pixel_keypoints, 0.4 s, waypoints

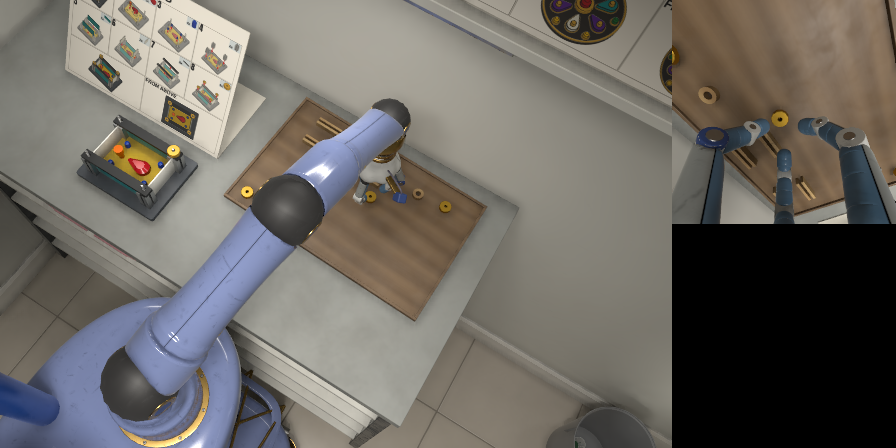R 71 -77 1314, -8 40 91, -99 -9 -4, 38, tips 0 -27 146, 24 13 146, -23 14 146. Base. Camera 2079, 7 -40 -91

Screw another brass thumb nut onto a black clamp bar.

R544408510549449510524447510t500499500i501500500m500500500 B500500500
